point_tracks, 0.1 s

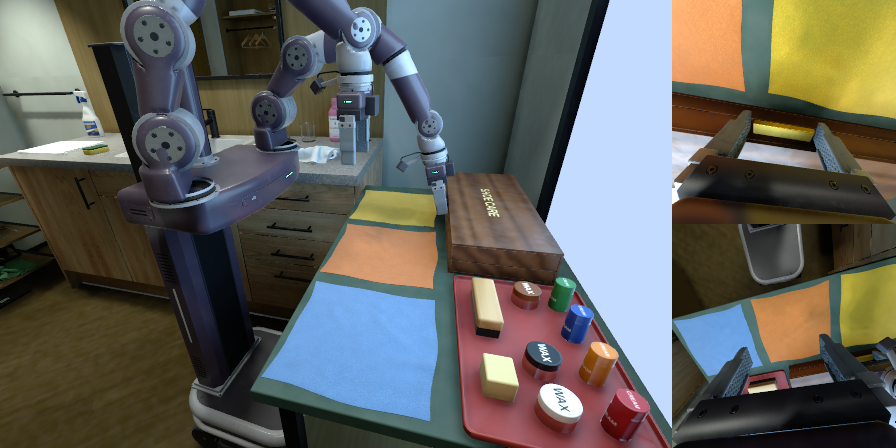R 43 -154 686, 4 89 45, 33 -44 84, 94. L 300 -60 904, 27 89 37, 27 -44 85, 88. Base. Camera 431, -4 -89 -45
0: (354.2, 91.3, 0.632)
1: (346.8, 158.5, 0.638)
2: (361.8, 145.2, 0.733)
10: (434.0, 161.4, 0.859)
11: (440.5, 194.9, 0.950)
12: (441.0, 209.7, 0.858)
base: (0.000, 0.000, 0.000)

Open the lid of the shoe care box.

0: (354.1, 91.2, 0.632)
1: (346.8, 158.5, 0.638)
2: (361.7, 145.2, 0.733)
10: (434.0, 161.5, 0.860)
11: (440.8, 194.5, 0.953)
12: (441.3, 210.2, 0.856)
